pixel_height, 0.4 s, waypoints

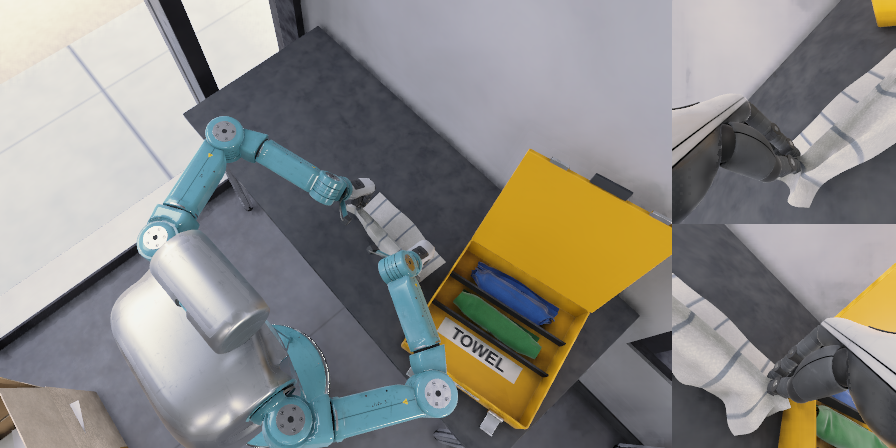R 168 1226 398, 0 100 -1, 77 0 64, 0, tips 15 40 125, 22 51 126, 3 48 125. L 22 1227 582, 0 100 0, -80 0 -60, 0, tips 14 -38 125, 21 -49 125, 4 -49 125. Base. Camera 1339, -4 92 39, 100 4 0

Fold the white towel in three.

R416261114500499500500t504533484i497478488m502491495 L362201113500500500500t505467484i497521490m501509494 B500499500
